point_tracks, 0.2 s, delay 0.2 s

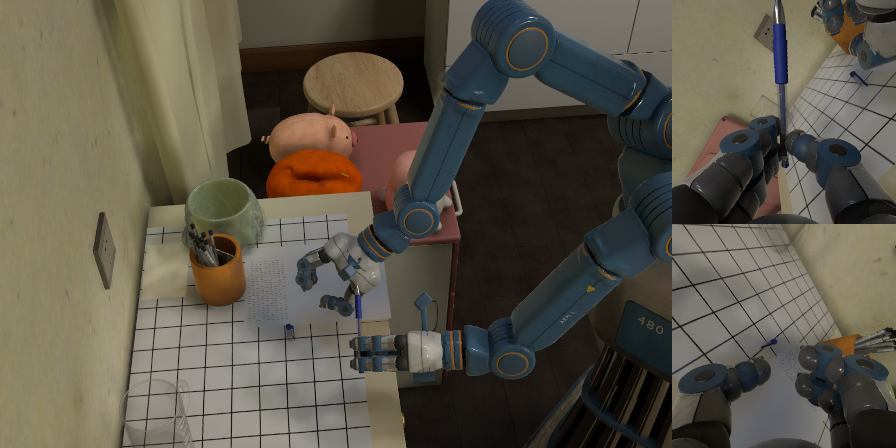R -29 111 1500, -72 61 33, -65 -76 1, 22, tips 0 -23 108, 15 21 109, -15 22 110. L 48 200 1388, -99 5 13, 13 11 99, 1, tips 0 12 115, 15 -11 121, -15 -11 121. Camera 1248, -3 -71 -70
0: (370.0, 246.5, 1.460)
1: (325.5, 299.4, 1.500)
2: (309.3, 280.2, 1.500)
3: (0.000, -0.023, 0.108)
4: (0.015, 0.021, 0.109)
5: (-0.015, 0.022, 0.110)
10: (444.5, 349.5, 1.373)
11: (367.0, 352.1, 1.398)
12: (365.7, 352.6, 1.378)
13: (0.000, 0.012, 0.115)
14: (0.015, -0.011, 0.121)
15: (-0.015, -0.011, 0.121)

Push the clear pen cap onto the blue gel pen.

0: (372.8, 270.8, 1.497)
1: (323.9, 318.7, 1.531)
2: (310.0, 298.3, 1.533)
4: (0.015, 0.022, 0.110)
5: (-0.015, 0.021, 0.109)
10: (447.4, 356.4, 1.367)
11: (370.2, 351.4, 1.399)
12: (368.3, 355.5, 1.380)
13: (0.000, -0.001, 0.106)
14: (0.015, 0.009, 0.109)
15: (-0.015, 0.009, 0.108)
